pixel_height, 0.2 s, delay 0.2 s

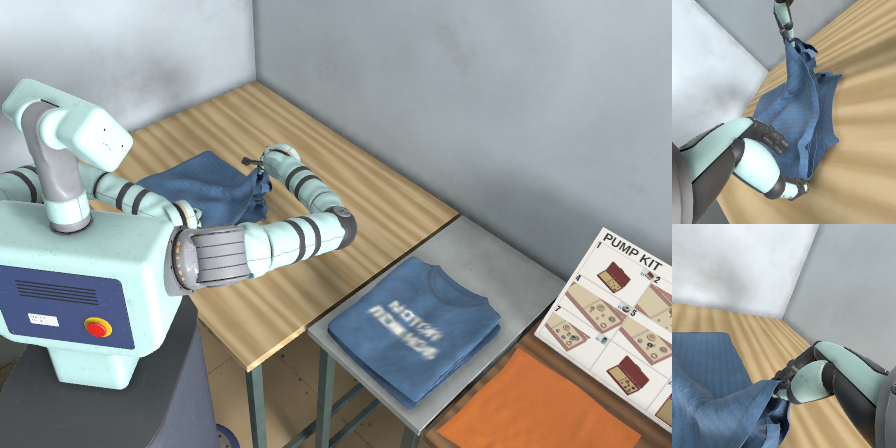R -157 1062 1310, -40 89 22, 14 -18 97, 0, tips 12 34 105, 19 41 105, 3 41 106. L -303 1119 1104, 0 99 11, 5 11 -99, 44, tips 13 -11 104, 18 -68 105, 4 -68 105. Base. Camera 1174, 3 69 72, 100 -5 0

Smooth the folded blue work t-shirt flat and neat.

R260168112t503523490i497485493m501491495 L199238031493480500499t500500500i500499500m500500500 B500500500
